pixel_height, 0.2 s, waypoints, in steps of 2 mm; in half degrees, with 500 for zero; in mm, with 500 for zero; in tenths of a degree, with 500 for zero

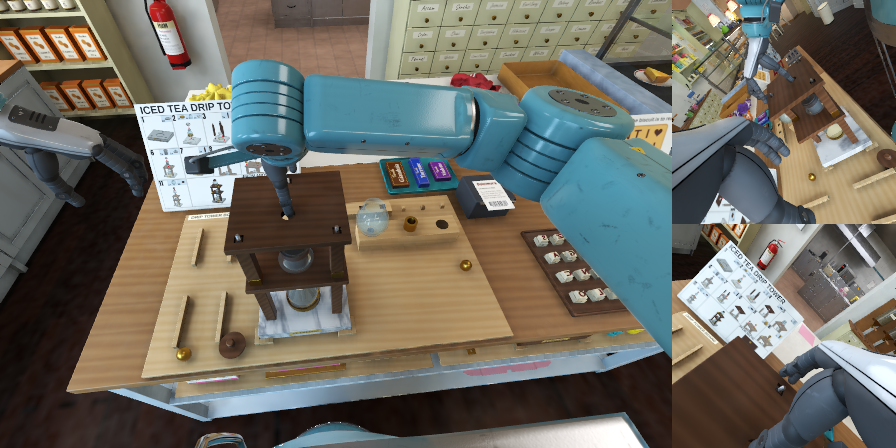R -79 340 355, 4 100 2, -10 -2 99, 81, tips 15 -1 126, 24 96 127, 7 95 125. L -344 317 318, 0 100 0, -94 0 -35, 66, tips 15 -6 124, 24 -87 125, 6 -87 125. Base. Camera 1439, 0 78 63, 100 0 0

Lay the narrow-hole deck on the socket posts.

R286183552500500500509t500495499i500506497m500506500 L106191561500500500499t500500500i500500500m500500500
